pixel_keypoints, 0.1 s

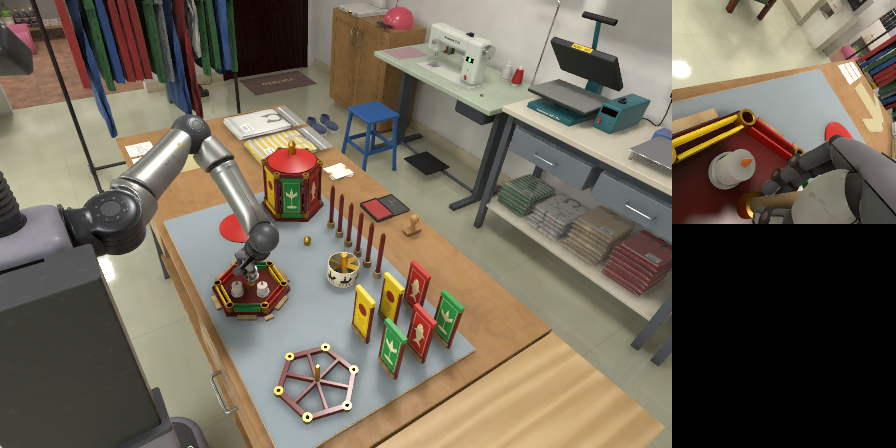R -236 140 1178, 4 81 59, -67 -41 62, 11, tips 13 23 105, 20 45 105, 5 48 104, -8 36 48. Base. Camera 931, 5 -77 -63

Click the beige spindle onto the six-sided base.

R405511482417571479408557488t500492499i500514500m500509501r500499504
